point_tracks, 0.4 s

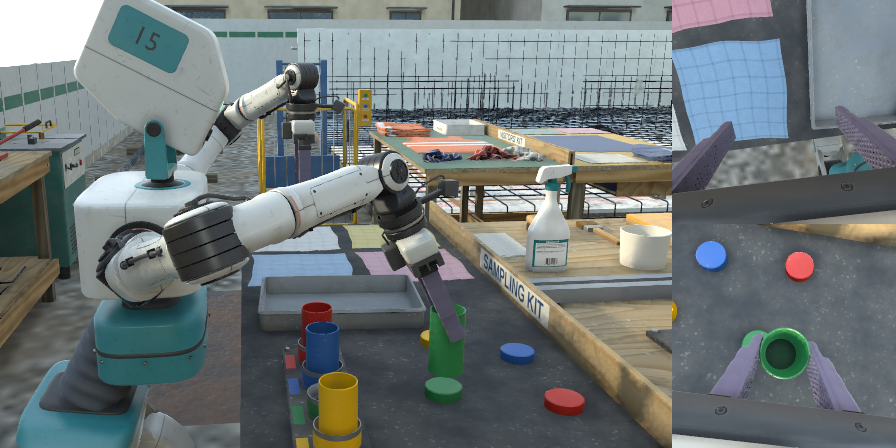R 174 153 1100, 42 87 27, 12 25 -96, 53. L -77 -75 1652, 0 97 24, 12 24 -96, 128. Base. Camera 558, 0 -97 -24
0: (418.4, 256.0, 1.067)
1: (442.4, 314.1, 1.135)
2: (455.5, 332.3, 1.064)
10: (301.0, 138.2, 1.623)
11: (304.0, 197.0, 1.581)
12: (299.2, 184.3, 1.724)
base: (0.000, 0.000, 0.000)

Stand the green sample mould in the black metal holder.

0: (380.9, 258.8, 1.052)
1: (407.1, 318.1, 1.119)
2: (417.6, 336.0, 1.051)
10: (301.0, 138.1, 1.623)
11: (304.0, 196.9, 1.581)
12: (299.2, 184.2, 1.724)
